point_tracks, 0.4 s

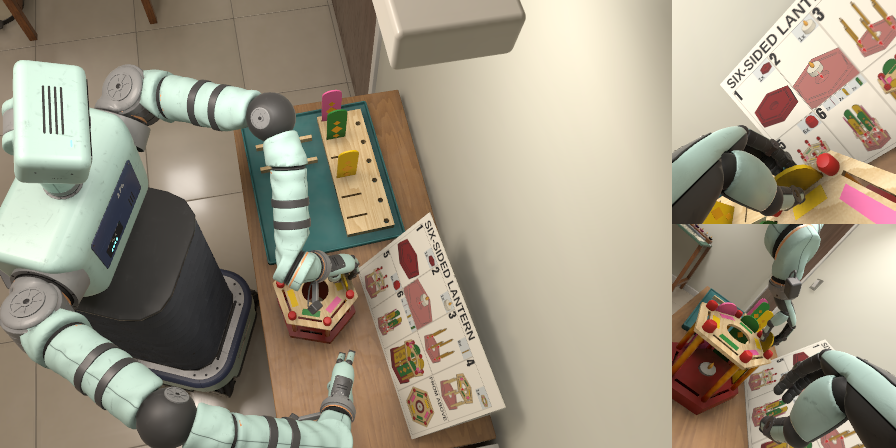R 11 297 1221, 3 7 100, 29 -95 6, 25, tips 13 21 104, 18 58 105, 3 59 105. L 17 116 1327, 3 38 92, -87 46 -16, 13, tips 12 -27 105, 21 -52 105, 5 -52 106. Base. Camera 1439, 2 -39 -92
0: (338.8, 380.0, 1.101)
1: (337.2, 379.8, 1.219)
2: (343.6, 358.3, 1.222)
3: (0.013, 0.021, 0.104)
4: (0.018, 0.058, 0.105)
5: (0.003, 0.059, 0.105)
10: (341.2, 257.8, 1.216)
11: (336.2, 279.1, 1.325)
12: (349.0, 272.1, 1.330)
13: (0.012, -0.027, 0.105)
14: (0.021, -0.052, 0.105)
15: (0.005, -0.052, 0.106)
base: (0.000, 0.000, 0.000)

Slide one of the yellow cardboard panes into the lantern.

0: (338.7, 379.9, 1.101)
1: (337.1, 379.7, 1.219)
2: (343.6, 358.1, 1.222)
5: (0.004, 0.059, 0.105)
10: (341.8, 254.8, 1.205)
11: (335.9, 277.4, 1.313)
12: (349.0, 270.4, 1.318)
13: (0.013, -0.027, 0.105)
14: (0.021, -0.053, 0.105)
15: (0.005, -0.052, 0.105)
